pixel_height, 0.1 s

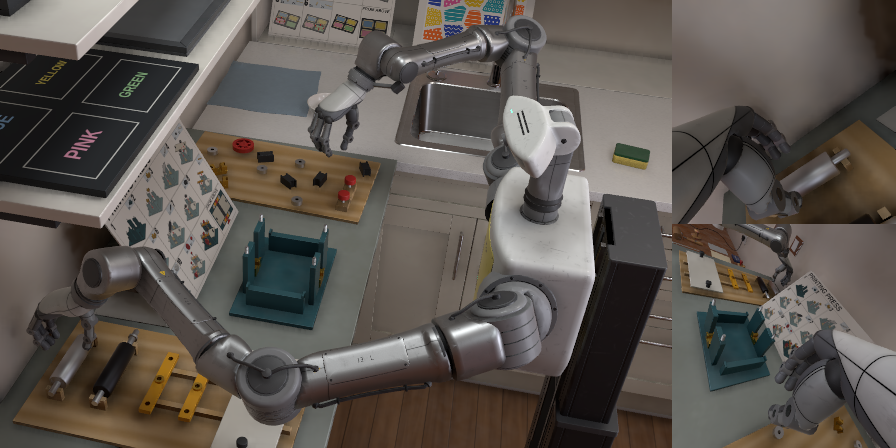R 59 1006 1630, 0 100 -1, -86 0 -51, 28, tips 15 29 134, 25 73 135, 6 72 135, -11 74 132. L -429 1145 1132, 0 100 0, 98 0 -21, 52, tips 13 -17 134, 25 -85 136, 6 -85 135, -11 -86 131. Base. Camera 1235, 4 60 80, 100 -6 0

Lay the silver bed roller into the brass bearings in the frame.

R335134231501534499500t500500500i500500500m500500500r500500500 L069338090500500500499t500500500i500500500m500501500r500499500 B500500500
